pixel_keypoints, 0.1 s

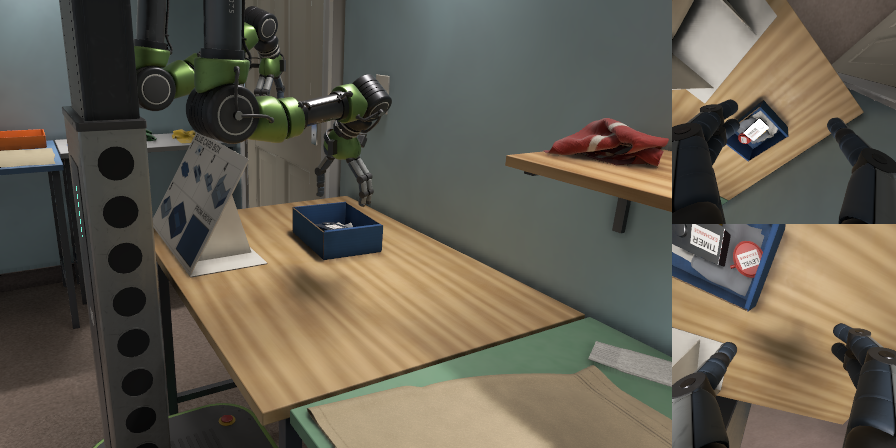R 14 -68 1311, 1 94 33, 82 18 -54, 107, tips 0 -63 146, 12 61 147, -12 61 147. L -183 -331 1611, -3 95 32, 33 -29 90, 99, tips 0 58 146, 12 -58 147, -12 -58 147. Base. Camera 537, 3 -95 -32

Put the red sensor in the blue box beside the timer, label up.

R505376474482447481526464465t500496500i500504500m500504500 L435260500445322503425329497t500506500i500494500m500494500 B500500500
